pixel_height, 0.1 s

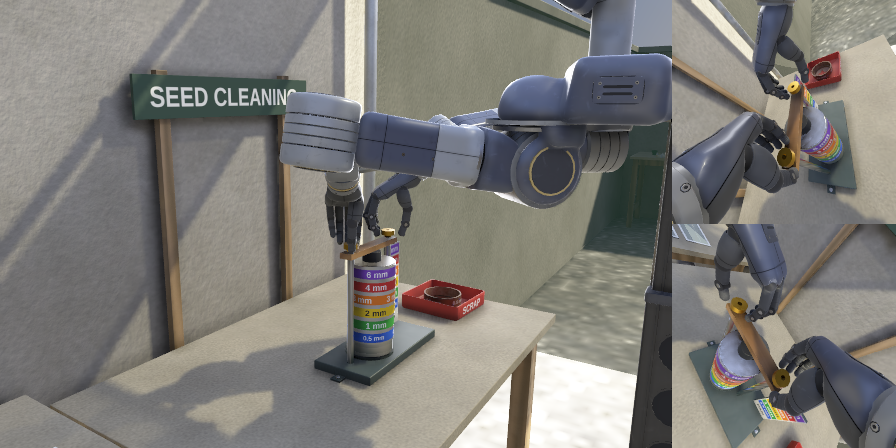R 117 284 1237, 1 100 1, -100 1 9, 39, tips 15 20 125, 21 74 126, 4 74 126, -13 74 122, -28 76 110. L 33 283 1115, 0 100 0, -9 0 -100, 38, tips 15 -20 124, 21 -73 126, 4 -73 125, -13 -74 122, -27 -76 110. Base. Camera 561, 0 21 98, 100 0 0

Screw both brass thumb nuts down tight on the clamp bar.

R388229278499465500500t500500500i500499500m500500500r500499500l500500500 L352242278500466500501t500500500i499500500m500500500r500501500l500500500 B500500500
